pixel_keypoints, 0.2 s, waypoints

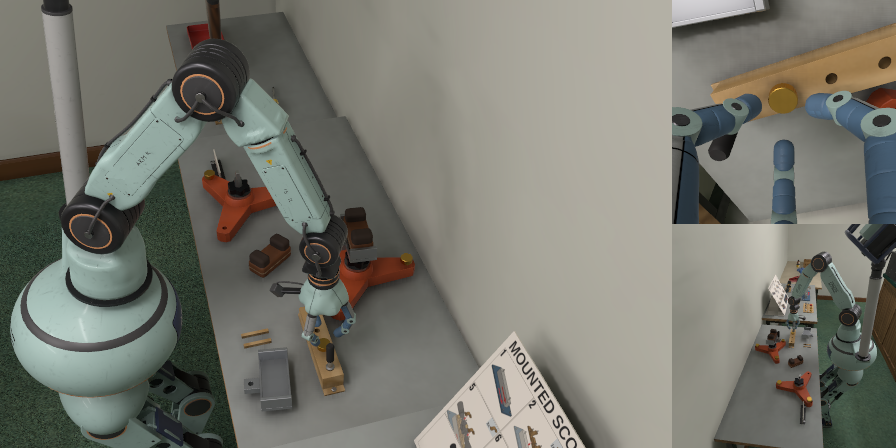R -25 215 1465, -1 74 67, 53 -56 63, 39, tips 0 -28 147, 24 13 147, -24 14 146. Base. Camera 1237, 1 -74 -67

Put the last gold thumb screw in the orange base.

R486597500480671502494645499i500500500m500500500
